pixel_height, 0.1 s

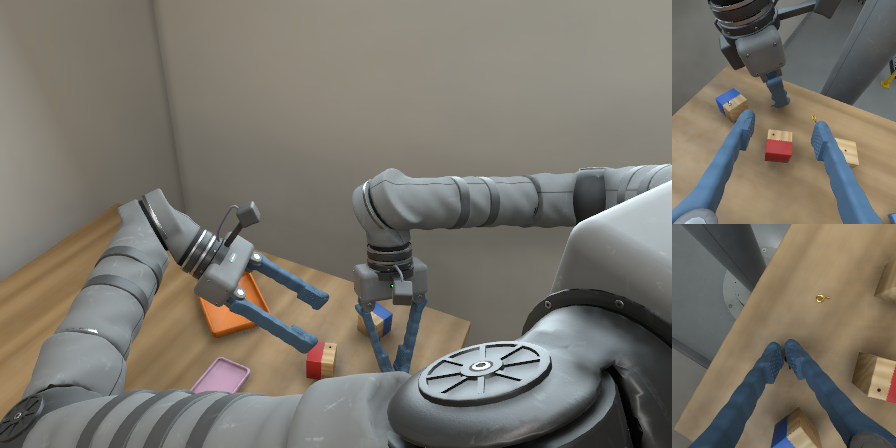R 104 651 547, 9 93 -35, -97 0 -25, 4. L -22 568 561, 84 53 -14, -17 0 -99, 70. Camera 672, 2 58 81, 100 -3 0

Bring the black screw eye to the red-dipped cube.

R393369014500500500503
